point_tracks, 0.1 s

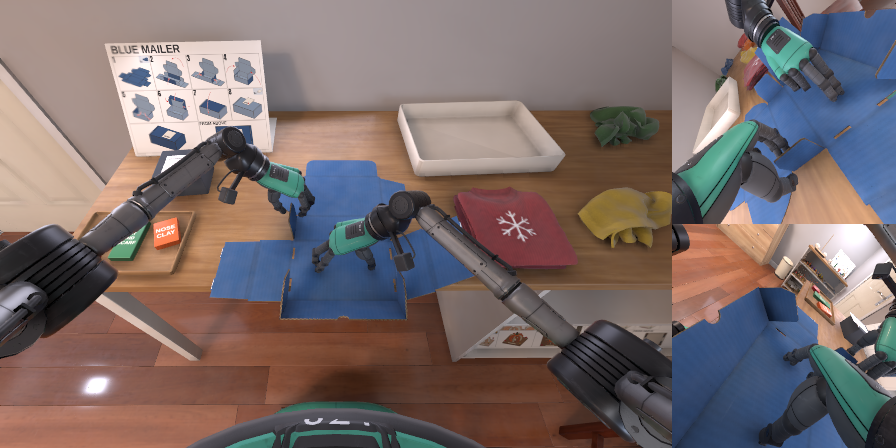R 19 94 652, -3 60 80, -100 -2 -2, 96, tips 15 -12 122, 24 106 124, 6 107 125, -10 40 66, -21 39 60. L -106 -34 708, 0 52 86, -100 -2 1, 29, tips 15 -24 124, 23 -68 125, 6 -69 125, -10 -41 66, -21 -39 60. Base. Head 0 49. Camera 586, 0 -62 -79
0: (347.0, 234.1, 0.557)
1: (369.5, 265.3, 0.653)
2: (317.6, 264.4, 0.651)
3: (0.015, -0.012, 0.122)
4: (0.024, 0.106, 0.124)
5: (0.006, 0.107, 0.125)
6: (-0.010, 0.040, 0.066)
7: (-0.021, 0.039, 0.060)
10: (284.1, 176.8, 0.605)
11: (281.3, 208.8, 0.708)
12: (301.5, 209.2, 0.708)
13: (0.015, -0.024, 0.124)
14: (0.023, -0.068, 0.125)
15: (0.006, -0.069, 0.125)
16: (-0.010, -0.041, 0.066)
17: (-0.021, -0.039, 0.060)
base: (0.000, 0.000, 0.000)
head: (0.000, 0.852)

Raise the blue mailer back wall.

0: (346.6, 240.4, 0.569)
1: (368.6, 270.3, 0.664)
2: (320.8, 271.0, 0.662)
3: (0.011, -0.006, 0.123)
5: (0.010, 0.100, 0.127)
10: (283.9, 176.4, 0.607)
11: (282.6, 208.5, 0.710)
12: (299.8, 208.9, 0.709)
13: (0.015, -0.027, 0.124)
14: (0.023, -0.063, 0.125)
15: (0.006, -0.065, 0.125)
17: (-0.022, -0.040, 0.060)
head: (-0.001, 0.849)
